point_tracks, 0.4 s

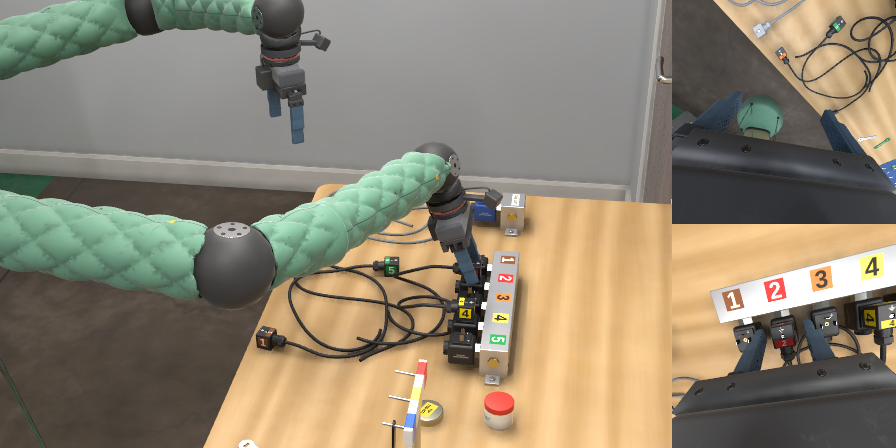R 242 77 1934, 37 83 42, -19 51 -84, 52. L -89 -181 1964, 4 85 52, 37 47 -80, 110. Camera 1148, -4 -86 -52
0: (449.8, 209.9, 1.884)
1: (473.3, 255.8, 1.965)
2: (469.8, 277.8, 1.904)
10: (280.8, 59.7, 1.902)
11: (297.7, 136.6, 1.912)
12: (273.4, 108.1, 2.016)

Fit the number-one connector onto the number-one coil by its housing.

0: (447.9, 199.3, 1.871)
1: (471.0, 245.5, 1.953)
2: (468.7, 267.5, 1.892)
10: (280.6, 59.7, 1.901)
11: (297.6, 136.6, 1.911)
12: (273.3, 108.2, 2.016)
